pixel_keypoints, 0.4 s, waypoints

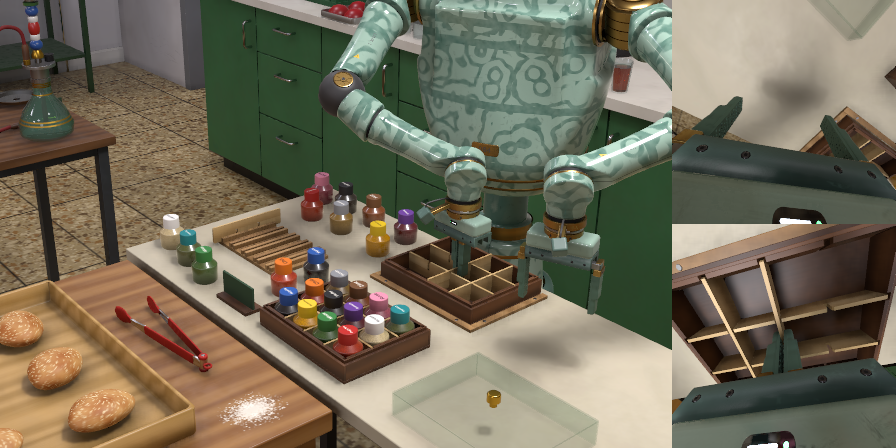R 244 88 1941, 1 91 42, -62 -32 72, 3. L 373 124 1667, 0 91 41, -86 -20 46, 110. Base. Camera 916, 0 -91 -41

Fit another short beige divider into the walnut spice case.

R625485501625570502619565500 B500500500
